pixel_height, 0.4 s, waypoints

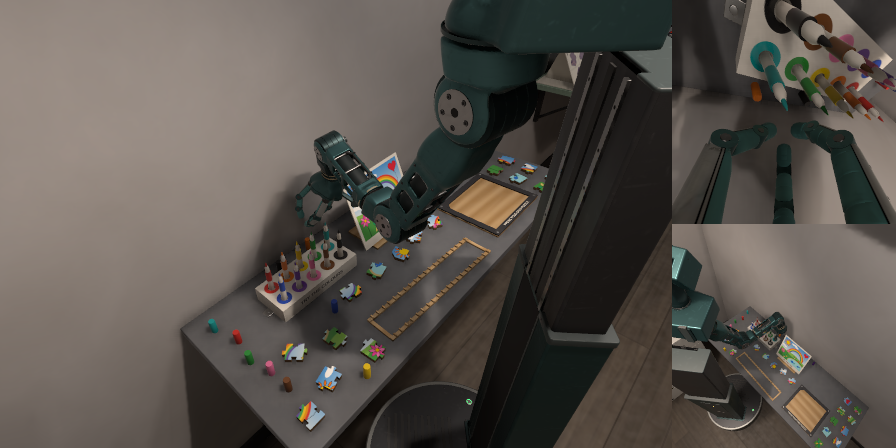R -126 733 913, -54 84 -10, -64 -48 -60, 21, tips 0 -19 152, 16 9 153, -16 9 152. Base. Camera 873, -4 64 77, 100 7 0

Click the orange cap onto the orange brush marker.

R307224105522467477501t500500500i500500500m500500500 B500500500
